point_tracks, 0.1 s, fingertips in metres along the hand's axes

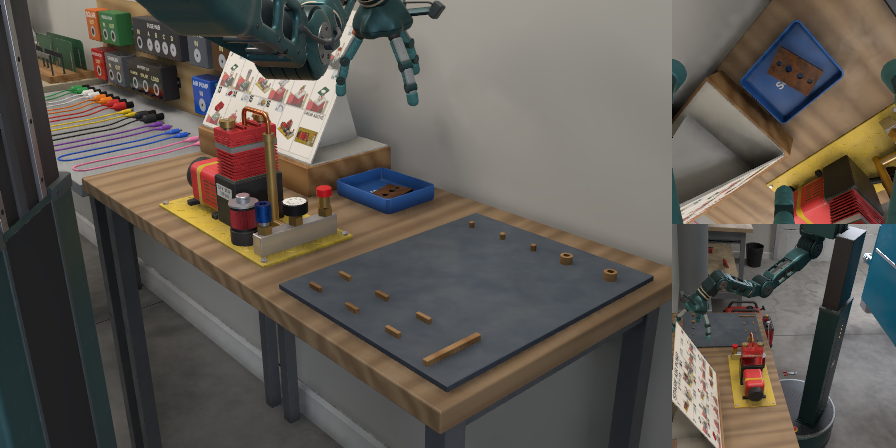R 92 -243 1276, 14 85 50, -59 48 -65, 148, tips 0 -85 152, 73 42 152, -73 42 152. Base. Camera 468, -3 -93 -38
0: (380.6, 14.4, 1.216)
1: (413.0, 66.9, 1.331)
2: (360.7, 101.1, 1.221)
3 thumb: (0.000, -0.085, 0.152)
4 index: (0.073, 0.042, 0.152)
5 middle: (-0.073, 0.042, 0.152)
base: (0.000, 0.000, 0.000)

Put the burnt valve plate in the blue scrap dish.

0: (380.5, 4.7, 1.210)
1: (413.0, 58.2, 1.325)
2: (360.5, 91.8, 1.216)
4 index: (0.072, 0.042, 0.152)
